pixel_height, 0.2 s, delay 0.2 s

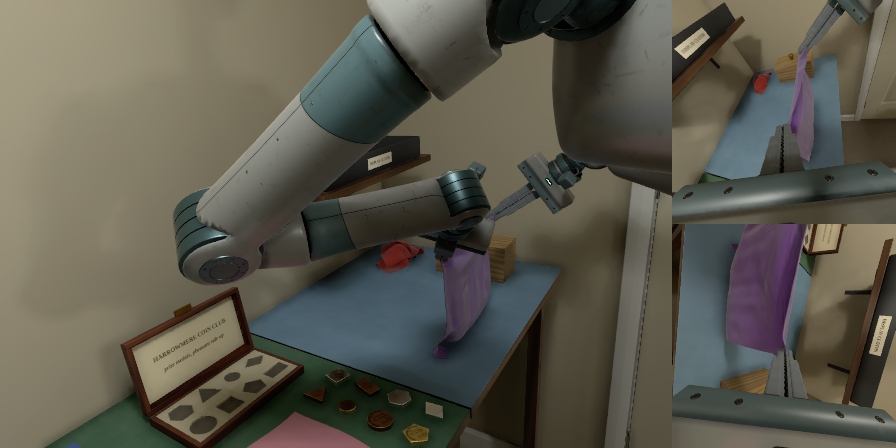R 337 346 1085, -69 61 39, -51 -79 33, 2. L 180 346 876, 7 62 78, 92 27 -29, 2. Base. Camera 589, -2 30 95, 100 8 0

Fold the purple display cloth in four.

R512235202494503488498 L467277202493496496498 B500500500
